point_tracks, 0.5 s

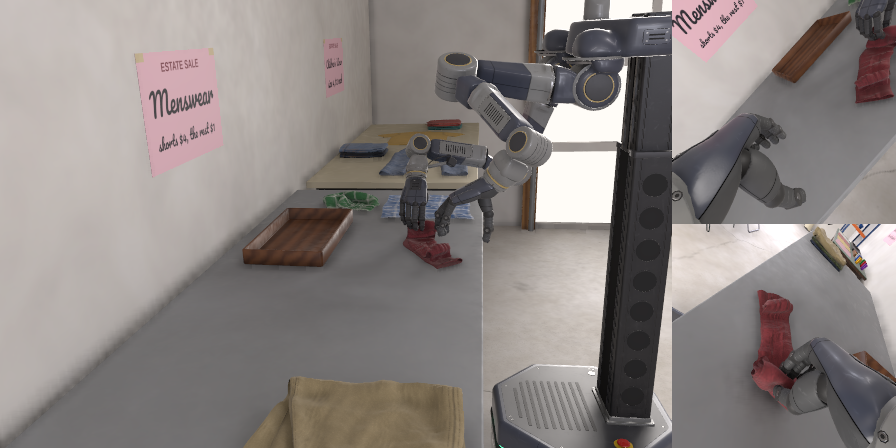R 250 3 1794, 6 93 36, -22 36 -91, 7, tips 16 38 123, 21 60 125, 4 60 125, -12 56 122, -28 57 109. L 282 18 1319, -2 94 34, 87 19 -46, 76, tips 15 -1 124, 21 -93 126, 4 -92 125, -13 -92 122, -27 -91 109. Base. Camera 1357, -5 -95 -30
0: (418.7, 185.2, 1.751)
1: (419.6, 222.2, 1.806)
2: (418.8, 225.5, 1.782)
3: (0.016, 0.038, 0.123)
4: (0.021, 0.060, 0.125)
5: (0.004, 0.060, 0.125)
6: (-0.012, 0.056, 0.122)
7: (-0.028, 0.057, 0.109)
10: (469.9, 178.2, 1.278)
11: (486.2, 235.8, 1.296)
12: (443.5, 227.2, 1.341)
13: (0.015, -0.001, 0.124)
14: (0.021, -0.093, 0.126)
15: (0.004, -0.092, 0.125)
16: (-0.013, -0.092, 0.122)
17: (-0.027, -0.091, 0.109)
base: (0.000, 0.000, 0.000)

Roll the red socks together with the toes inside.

0: (419.0, 185.6, 1.713)
1: (419.3, 218.9, 1.788)
2: (419.3, 222.7, 1.771)
3: (0.016, 0.047, 0.120)
4: (0.020, 0.054, 0.123)
5: (0.004, 0.058, 0.124)
6: (-0.012, 0.056, 0.121)
10: (469.9, 178.2, 1.278)
11: (486.1, 235.8, 1.297)
12: (443.6, 227.2, 1.341)
15: (0.004, -0.093, 0.125)
16: (-0.013, -0.093, 0.122)
17: (-0.028, -0.094, 0.107)
